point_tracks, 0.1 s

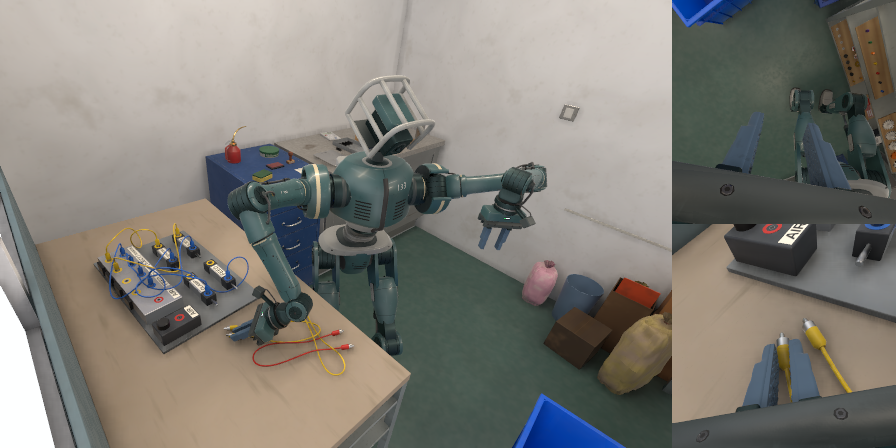R -275 305 985, -86 42 29, 4 -50 86, 12. L 455 61 1048, -11 84 53, -99 -7 -10, 40. Base. Camera 817, 8 -85 -52
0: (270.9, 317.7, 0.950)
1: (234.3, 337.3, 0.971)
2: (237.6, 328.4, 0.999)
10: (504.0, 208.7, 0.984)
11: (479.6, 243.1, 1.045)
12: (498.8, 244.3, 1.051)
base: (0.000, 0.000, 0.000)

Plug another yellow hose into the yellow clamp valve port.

0: (265.4, 302.4, 0.934)
1: (230.2, 323.1, 0.960)
2: (232.6, 318.0, 0.978)
10: (503.9, 208.4, 0.984)
11: (479.5, 242.9, 1.045)
12: (498.8, 244.1, 1.051)
